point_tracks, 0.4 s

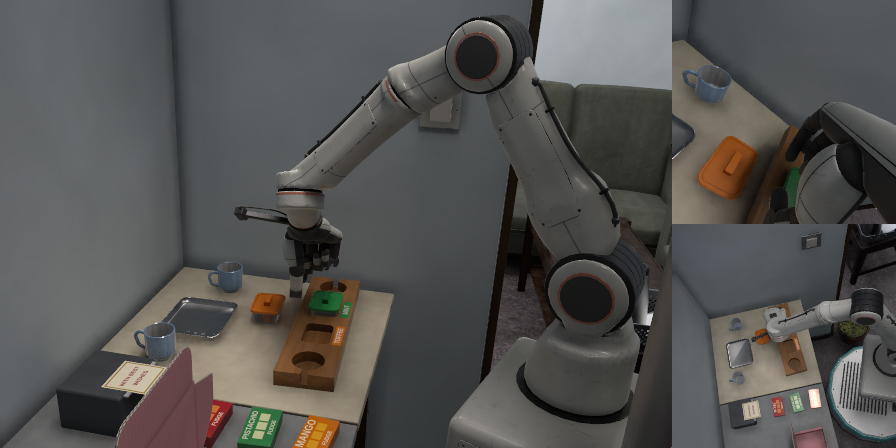R -73 136 1388, -3 94 35, 14 -34 93, 24, tips 23 34 155, 24 98 157, 9 61 97, -14 58 85, -31 56 77. Base. Camera 708, 4 -93 -37
0: (300.6, 234.6, 1.346)
1: (298.0, 292.7, 1.367)
2: (301.9, 283.5, 1.408)
3: (0.023, 0.034, 0.155)
4: (0.024, 0.098, 0.157)
5: (0.009, 0.061, 0.097)
6: (-0.014, 0.058, 0.085)
7: (-0.031, 0.056, 0.077)
base: (0.000, 0.000, 0.000)

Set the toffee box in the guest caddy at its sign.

0: (269.1, 240.5, 1.353)
1: (267.4, 298.4, 1.374)
2: (272.1, 288.4, 1.417)
3: (0.023, 0.033, 0.155)
4: (0.024, 0.099, 0.157)
5: (0.009, 0.062, 0.105)
6: (-0.014, 0.058, 0.089)
7: (-0.030, 0.056, 0.081)
